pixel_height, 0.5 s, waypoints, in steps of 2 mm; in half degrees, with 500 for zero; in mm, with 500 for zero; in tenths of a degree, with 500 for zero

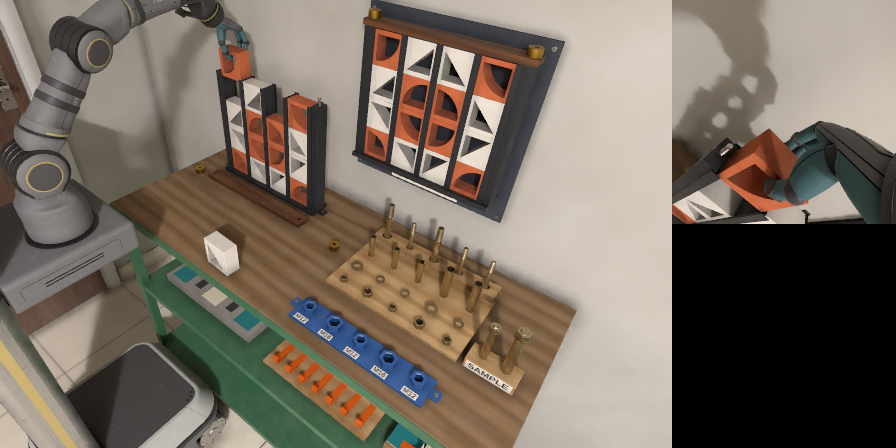R -266 419 1256, 9 100 1, 67 -7 74, 24, tips 12 20 104, 18 57 105, 4 56 105. Base. Camera 1599, 3 63 78, 100 -4 0

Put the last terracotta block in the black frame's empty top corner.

R235063578500500500485t502509498i500493498m500498499 B500500500
